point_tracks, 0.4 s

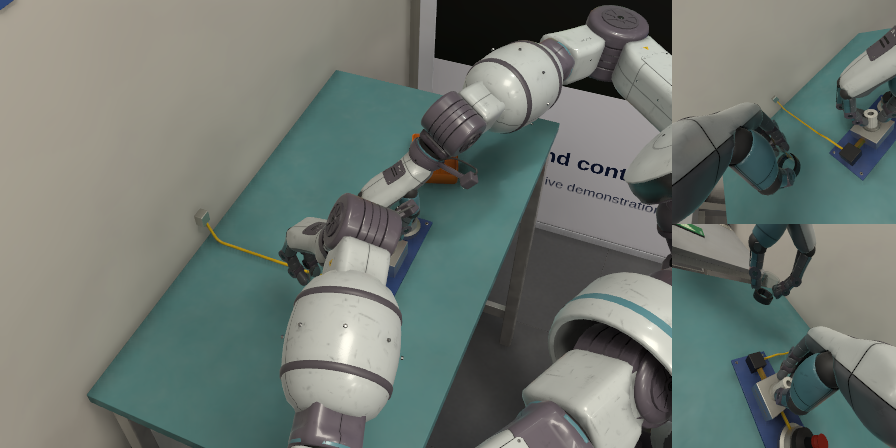R 96 20 1405, 4 68 73, -98 17 -10, 15, tips 22 41 153, 30 75 154, 6 76 154. L -22 91 1251, 5 68 73, 73 48 -49, 31, tips 21 -34 153, 30 -84 154, 5 -86 154. Camera 1133, -5 -68 -73
0: (387.4, 187.2, 1.317)
1: (396.1, 232.0, 1.407)
2: (377.8, 235.3, 1.403)
3: (0.022, 0.041, 0.153)
4: (0.030, 0.075, 0.154)
5: (0.006, 0.076, 0.154)
10: (316.1, 229.1, 1.163)
11: (332.7, 286.4, 1.239)
12: (310.3, 270.4, 1.264)
13: (0.021, -0.034, 0.153)
14: (0.030, -0.084, 0.154)
15: (0.005, -0.086, 0.154)

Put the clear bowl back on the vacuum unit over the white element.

0: (387.3, 187.8, 1.318)
1: (397.6, 232.3, 1.408)
2: (376.4, 236.2, 1.404)
3: (0.021, 0.037, 0.153)
4: (0.030, 0.078, 0.154)
5: (0.005, 0.080, 0.154)
10: (315.8, 229.1, 1.163)
11: (329.0, 284.1, 1.243)
12: (313.2, 272.7, 1.260)
13: (0.022, -0.053, 0.148)
14: (0.030, -0.074, 0.151)
15: (0.006, -0.077, 0.151)
